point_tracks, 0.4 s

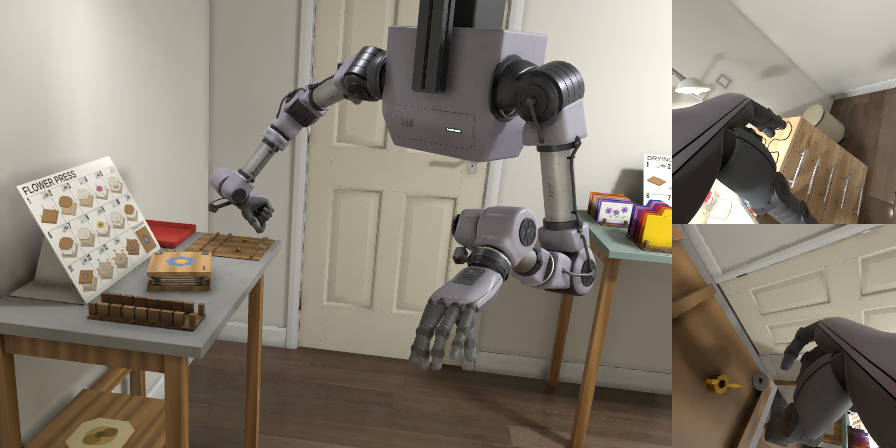R -222 21 1944, 52 84 16, 14 -27 95, 19, tips 16 23 108, 23 70 110, 5 43 74, -11 40 66, -27 37 60. L 161 194 909, -11 99 -2, 75 9 66, 96, tips 15 12 123, 26 -105 124, 5 -106 125, -16 -106 122, -40 -102 103. Base. Camera 606, 6 -96 -28
0: (243.3, 197.4, 1.924)
1: (262.5, 231.5, 1.925)
2: (265.6, 228.0, 1.962)
3: (0.016, 0.023, 0.108)
4: (0.023, 0.070, 0.110)
5: (0.005, 0.043, 0.074)
6: (-0.011, 0.040, 0.066)
7: (-0.027, 0.037, 0.060)
10: (453.7, 273.6, 0.911)
11: (469.0, 353.2, 0.948)
12: (419.1, 357.1, 0.871)
13: (0.015, 0.012, 0.123)
14: (0.026, -0.105, 0.124)
15: (0.005, -0.106, 0.125)
16: (-0.016, -0.106, 0.122)
17: (-0.040, -0.102, 0.103)
base: (0.000, 0.000, 0.000)

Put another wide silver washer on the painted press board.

0: (247.6, 199.7, 1.927)
1: (260.9, 236.5, 1.932)
2: (263.9, 233.1, 1.969)
3: (0.016, 0.023, 0.109)
5: (0.005, 0.043, 0.075)
6: (-0.012, 0.040, 0.066)
10: (453.8, 273.5, 0.911)
11: (469.2, 353.1, 0.948)
12: (419.3, 357.0, 0.871)
